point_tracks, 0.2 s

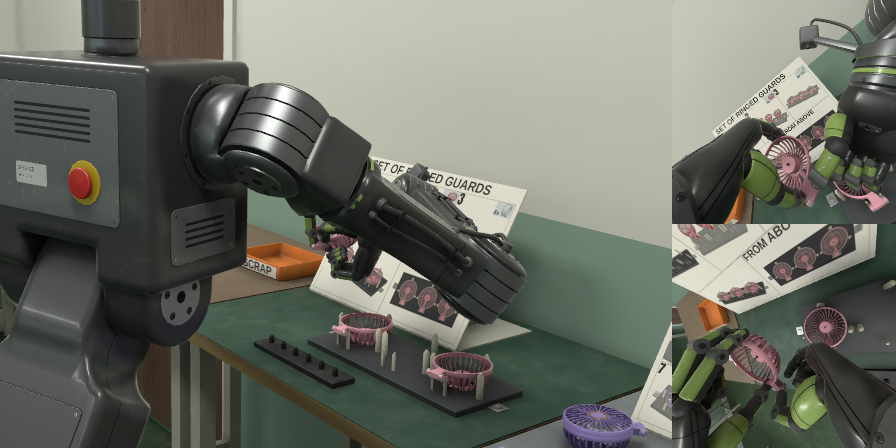R -24 41 1555, -88 1 47, 28 81 52, 10, tips 17 29 107, 18 65 108, 6 43 74, -10 40 66, -21 39 59. L 1 8 1595, 24 90 37, -80 40 -44, 81, tips 16 1 125, 23 -95 126, 6 -96 126, -10 -43 56, -22 -42 51. Base. Camera 555, 3 -97 -22
0: (386.6, 247.9, 1.498)
1: (318.2, 240.4, 1.547)
2: (323.4, 254.7, 1.562)
3: (0.017, 0.029, 0.107)
4: (0.018, 0.065, 0.108)
5: (0.006, 0.043, 0.074)
6: (-0.010, 0.040, 0.066)
7: (-0.021, 0.039, 0.059)
10: (318.1, 162.8, 1.551)
11: (311.4, 239.8, 1.573)
12: (359.2, 215.9, 1.618)
13: (0.016, 0.001, 0.125)
14: (0.023, -0.095, 0.126)
15: (0.006, -0.096, 0.126)
16: (-0.010, -0.043, 0.056)
17: (-0.022, -0.042, 0.051)
base: (0.000, 0.000, 0.000)

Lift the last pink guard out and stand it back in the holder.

0: (387.1, 248.1, 1.498)
1: (318.8, 240.8, 1.547)
2: (323.7, 254.4, 1.561)
3: (0.017, 0.030, 0.106)
4: (0.018, 0.064, 0.108)
6: (-0.010, 0.041, 0.065)
10: (318.4, 162.8, 1.550)
11: (315.4, 238.0, 1.576)
12: (356.1, 217.6, 1.614)
13: (0.017, -0.035, 0.123)
14: (0.021, -0.082, 0.127)
15: (0.006, -0.076, 0.124)
16: (-0.011, -0.044, 0.055)
17: (-0.021, -0.041, 0.052)
base: (0.002, 0.003, 0.000)
